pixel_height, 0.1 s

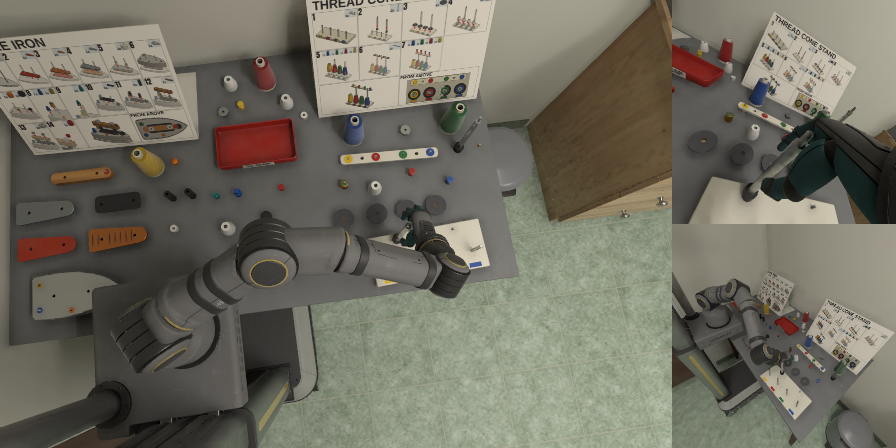R 153 951 179, -25 97 5, 17 0 99, 39, tips 13 14 104, 18 65 105, 3 65 105. Base. Camera 1095, 0 98 20, 100 0 0

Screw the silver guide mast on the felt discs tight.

R405227160496500479499t500500500i500499500m500500500 B500500500
